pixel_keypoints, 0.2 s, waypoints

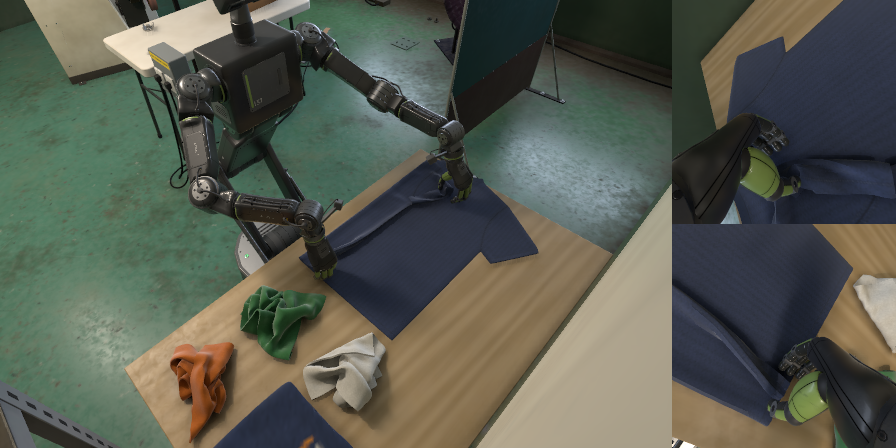R -52 111 1250, -30 30 90, 62 79 -6, 45, tips 15 17 124, 21 76 126, 4 77 126, -13 77 121, -28 79 109. L 379 -104 1403, -16 46 87, -67 -70 25, 45, tips 15 -17 125, 21 -77 126, 4 -76 126, -13 -77 122, -27 -79 109. Base. Camera 1849, -5 -65 -76

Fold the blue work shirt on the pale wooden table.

R494539497476541499491569496t500500500i500500500m500500500r500499501l500500500 L625423499605446498618463498t500500500i500500500m500499500r500501500l499500500 B501501500
